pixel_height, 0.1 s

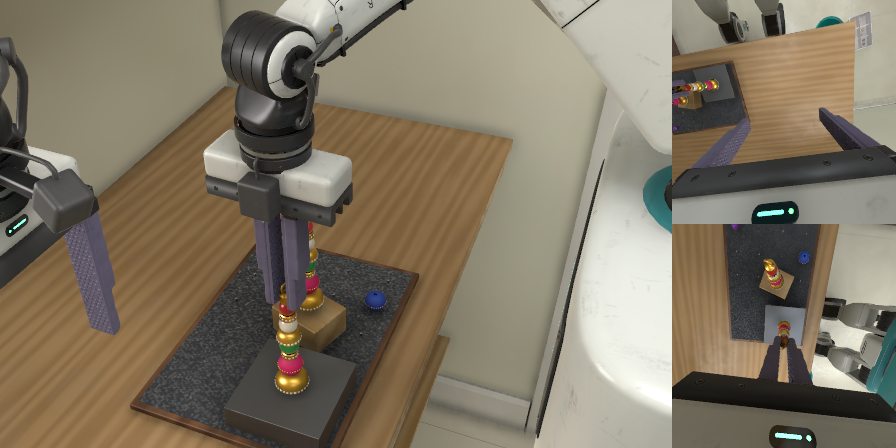R -55 506 557, 0 100 0, 91 0 -42, 13. L -222 425 373, 0 100 0, -39 0 -92, 128. Base. Camera 692, 0 60 80, 100 1 0

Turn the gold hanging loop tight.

R286289187500500500511 L045376267 B500500500
